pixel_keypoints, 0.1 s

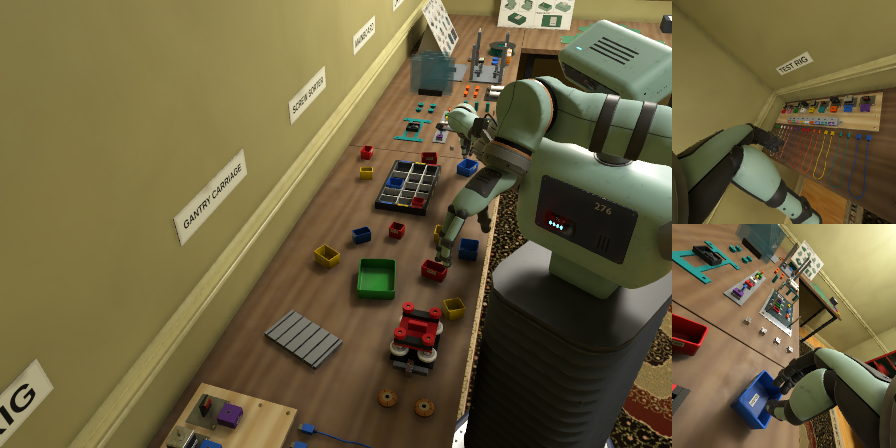R 458 -245 1823, 4 81 59, 63 -48 61, 16, tips 13 25 104, 20 54 105, 6 54 105. L 185 25 746, 5 81 59, 75 -42 51, 81, tips 13 10 103, 18 -89 104, 3 -90 105. Base. Camera 985, -4 -80 -59

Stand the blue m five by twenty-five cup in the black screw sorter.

R639345515631395514637388517t500501500m500501500 L636417500648503500604548500 B500500500
